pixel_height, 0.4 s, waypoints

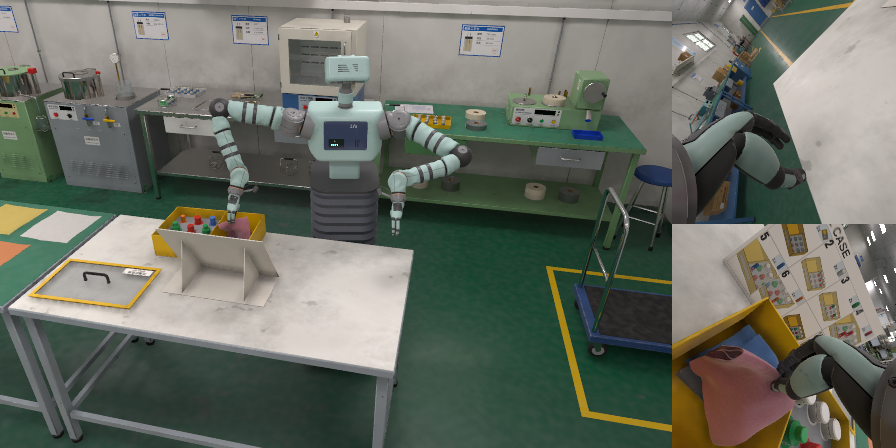R -439 1097 1913, -16 98 10, -17 7 -98, 0, tips 11 32 104, 17 44 103, 6 47 104. L 243 1059 1781, 0 100 0, 3 0 100, 40, tips 12 -13 104, 18 -66 105, 3 -66 105. Base. Camera 1232, 0 50 87, 100 -1 0

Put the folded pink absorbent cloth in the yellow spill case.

R230228112509500498501t507537477i499482489m499491496 L393229173500500500501t500500500i500500500m500500500 B500500500
